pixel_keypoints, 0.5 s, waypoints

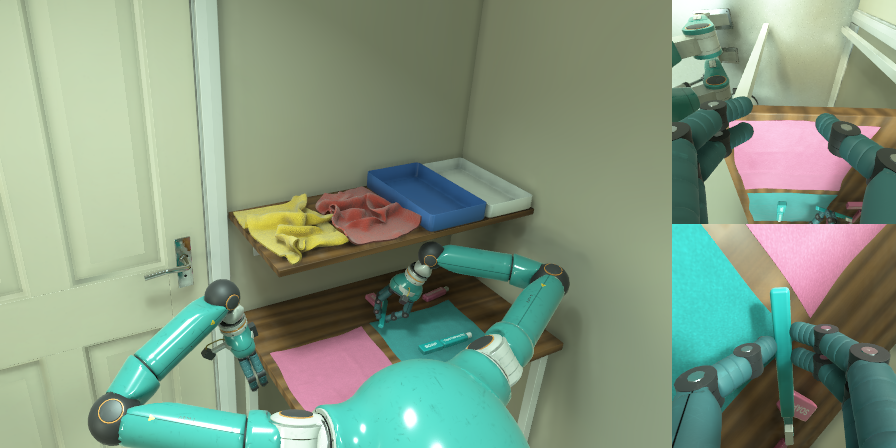R 135 253 1743, -49 73 47, -85 -51 -9, 10, tips 0 -14 145, 12 12 147, -12 12 146. L -188 336 1401, 18 80 57, -47 -44 77, 49, tips 0 34 145, 12 -32 147, -12 -32 147. Base. Camera 1069, 4 -89 -46

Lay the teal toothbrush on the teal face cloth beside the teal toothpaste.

R596611461579654472575647478t500509497i500494498m500493497 L402665500409706502423737498t500500500i500500500m500500500 B500500500
